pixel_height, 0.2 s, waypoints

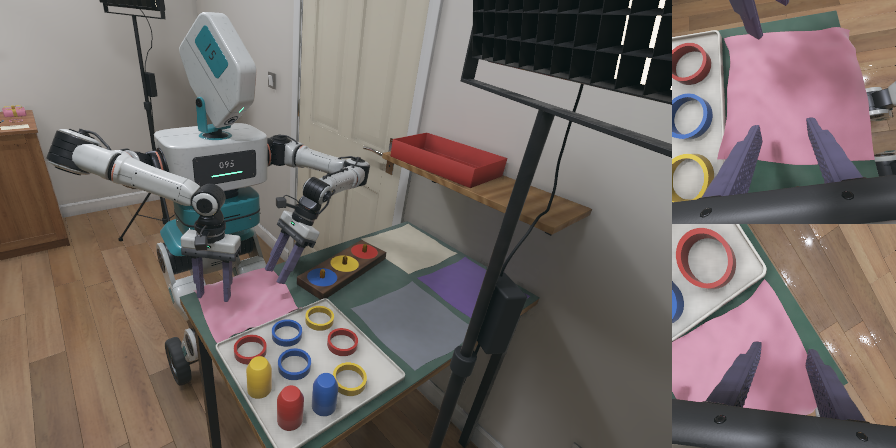R -262 645 769, -2 100 -5, -100 -1 9, 58. L -119 648 877, -38 88 -29, -60 0 80, 58. Base. Camera 723, 4 48 88, 100 -8 0

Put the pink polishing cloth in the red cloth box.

R213292075496516502500 L273272074500500502500 B500500500
